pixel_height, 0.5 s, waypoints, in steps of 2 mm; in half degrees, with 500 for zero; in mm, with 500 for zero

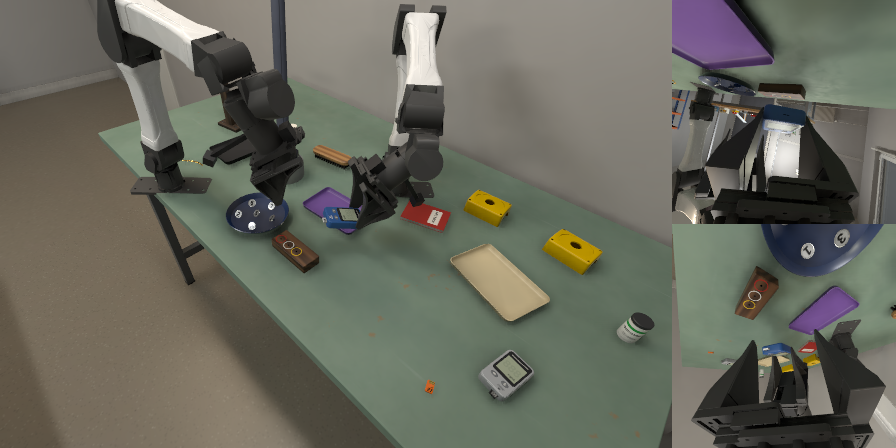R -110 436 570, 47 88 -1, -3 3 100, 75. L 53 488 546, -76 62 -18, 25 3 -97, 49. Camera 1371, 1 68 73, 100 -2 0

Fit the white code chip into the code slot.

R276188467498496500499 L387233437502458495490
